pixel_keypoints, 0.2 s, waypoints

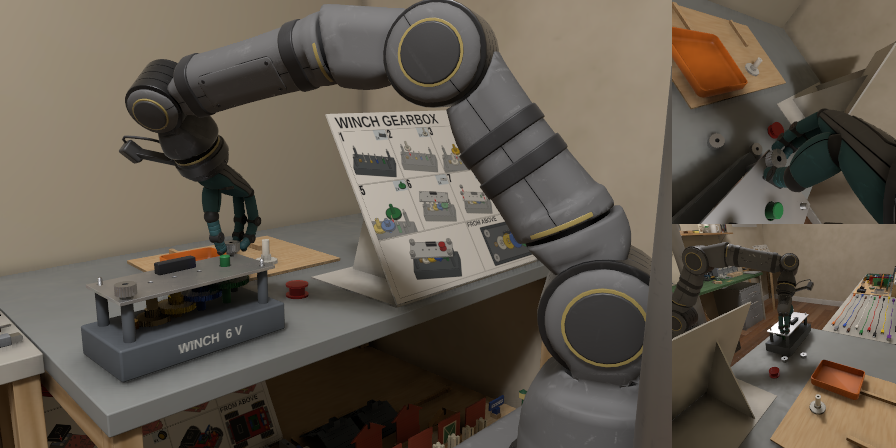R -137 25 797, 1 98 20, 59 -16 79, 19, tips 13 23 105, 20 54 106, 5 54 106. Base. Camera 290, -1 -98 -20

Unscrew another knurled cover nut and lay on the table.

R391390500390529508401525492t501515496i499492497m500492496 B500500500
